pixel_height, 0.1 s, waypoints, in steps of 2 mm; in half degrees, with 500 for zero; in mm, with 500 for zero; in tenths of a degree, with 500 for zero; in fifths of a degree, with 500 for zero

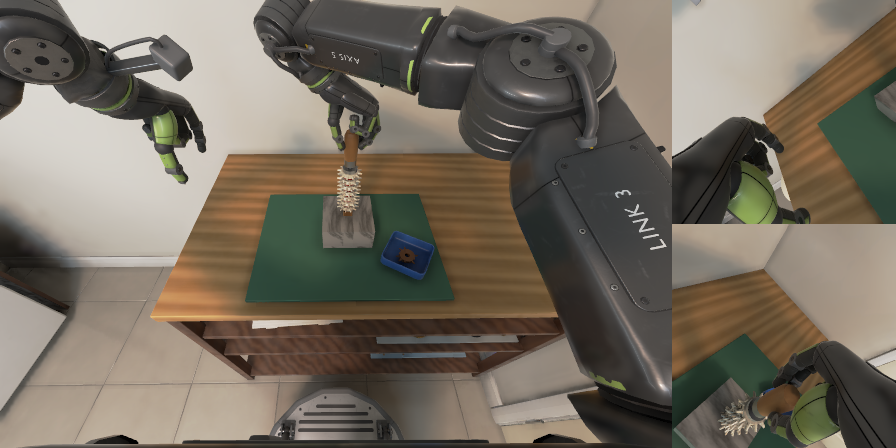R 32 268 455, 0 100 0, 96 0 27, 23, tips 13 27 124, 24 65 125, 6 65 125, -9 41 58, -21 40 52. L -239 242 353, -1 100 -1, 0 -1 -100, 47, tips 15 -4 123, 15 -89 124, 6 -44 74, -10 -41 66, -22 -39 60. Base. Head 0 49. Camera 1349, 0 75 66, 100 0 0

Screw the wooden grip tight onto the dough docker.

R351141540500439500511t502494500i500505500m500508500r500499503l500499503 L192159554500500500499t500499500i500500500m500500500r500500500l500500500 B500500500 E505496
